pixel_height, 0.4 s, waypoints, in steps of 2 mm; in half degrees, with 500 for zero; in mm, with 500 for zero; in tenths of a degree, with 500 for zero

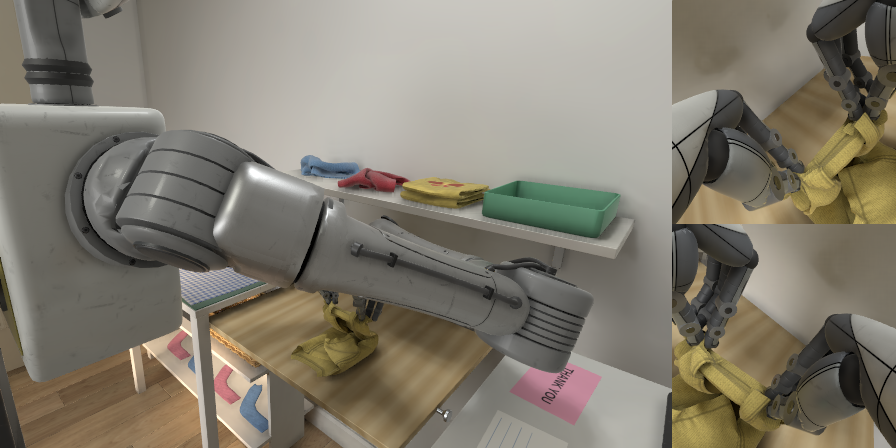R 77 459 808, -2 98 18, 48 -15 87, 0, tips 17 42 135, 25 54 136, 8 54 136, -11 51 132. L -3 460 881, 18 98 -1, -85 14 -51, 0, tips 18 -44 134, 27 -56 136, 3 -51 133, -11 -50 131. Base. Camera 1299, 1 29 96, 100 -2 0

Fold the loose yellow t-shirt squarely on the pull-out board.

R353328407499500501500t506541477i493476488m497487492r500500500 L319311407499500501500t505463480i491526487m503508495r500498501 B500500500
